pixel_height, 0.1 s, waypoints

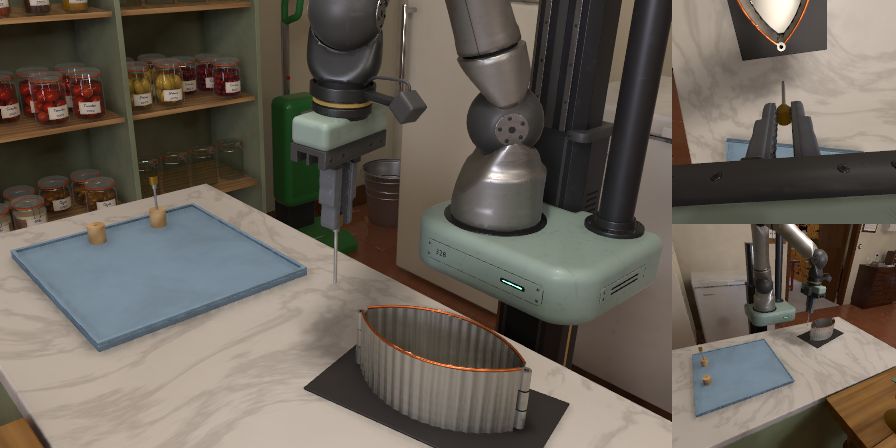R 2 293 714, -4 100 3, -61 0 -79, 12. Camera 484, 0 39 92, 100 -1 0

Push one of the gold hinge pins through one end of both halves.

R363230181500500500488
